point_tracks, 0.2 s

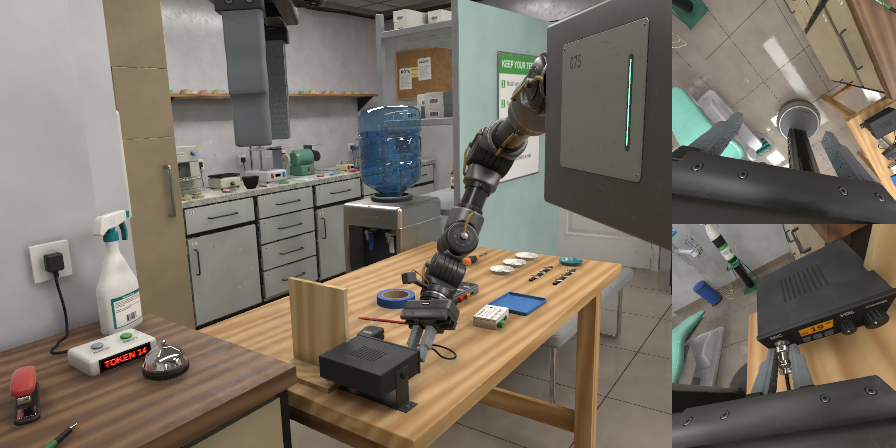R 161 262 1098, -39 74 -54, -73 11 67, 18. L -48 -68 375, 5 98 19, 1 -19 98, 110. Base. Camera 535, -5 -98 -19
0: (432.2, 304.2, 1.163)
1: (422.6, 353.9, 1.085)
2: (407.1, 352.9, 1.111)
10: (251.0, -64.7, 0.353)
11: (276.3, 123.0, 0.439)
12: (250.2, 124.6, 0.311)
base: (0.000, 0.000, 0.000)

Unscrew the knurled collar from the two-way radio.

0: (445.1, 306.9, 1.144)
1: (419.5, 355.3, 1.091)
2: (411.1, 351.1, 1.103)
10: (249.4, -64.4, 0.353)
11: (275.1, 123.3, 0.439)
12: (248.5, 125.0, 0.311)
